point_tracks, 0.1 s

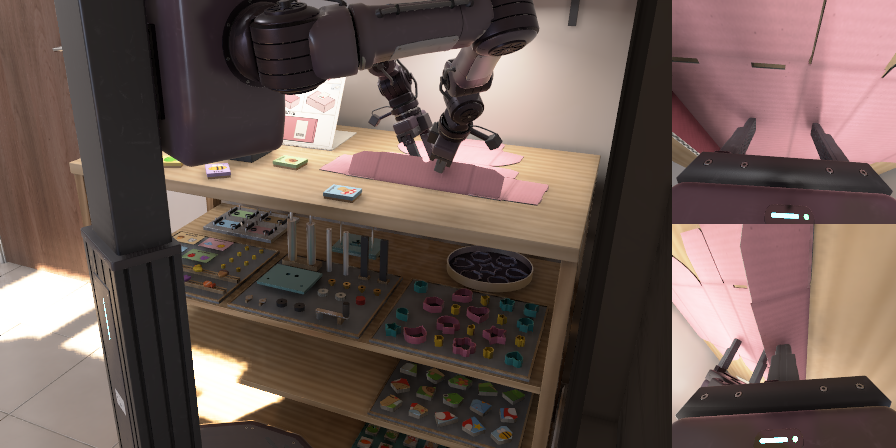R 234 -130 1421, -8 53 84, -41 75 -51, 0. L 225 -153 1559, 40 90 17, 47 -36 81, 79. Base. Camera 506, 0 -92 -40
0: (451.9, 130.5, 1.320)
1: (440.6, 162.3, 1.426)
2: (437.7, 168.6, 1.416)
10: (407.7, 115.9, 1.539)
11: (433.1, 155.7, 1.599)
12: (418.8, 166.9, 1.519)
base: (0.000, 0.000, 0.000)

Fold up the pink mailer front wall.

0: (454.9, 137.5, 1.337)
1: (443.6, 167.4, 1.444)
2: (440.6, 174.2, 1.433)
10: (407.2, 120.9, 1.540)
11: (432.2, 160.7, 1.600)
12: (417.5, 172.2, 1.520)
base: (0.000, 0.000, -0.001)
